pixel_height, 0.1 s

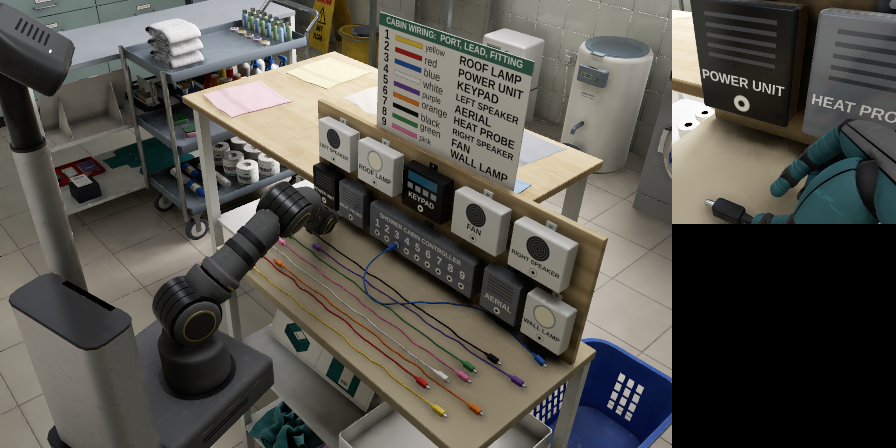R -57 1016 1496, -41 77 49, 77 0 64, 8, tips 12 24 104, 13 54 106, 5 36 62. Base. Camera 1054, 0 56 83, 100 1 0

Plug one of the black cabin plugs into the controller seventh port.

R316226034501501500500t500500500i499500500m500500500 B500500500
